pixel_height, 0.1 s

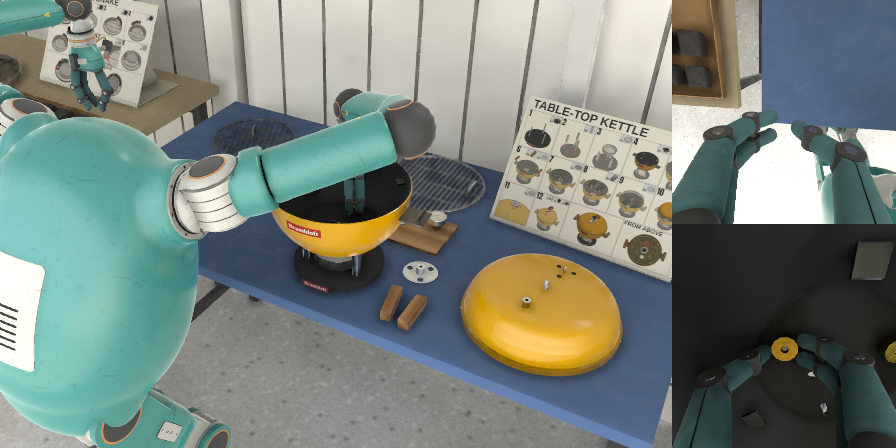R 32 870 1333, 1 100 2, 8 2 -100, 27, tips 0 -23 145, 12 22 146, -12 22 147. L -566 736 1561, 1 100 0, 87 -1 -49, 14, tips 0 16 145, 12 -15 146, -12 -15 146. Base. Camera 987, 0 57 82, 100 1 0

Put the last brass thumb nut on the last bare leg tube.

R352202117500505500493t500504500i500496500m500495500 L095102251500500500501t500500500i500500500m500500500 B500500500
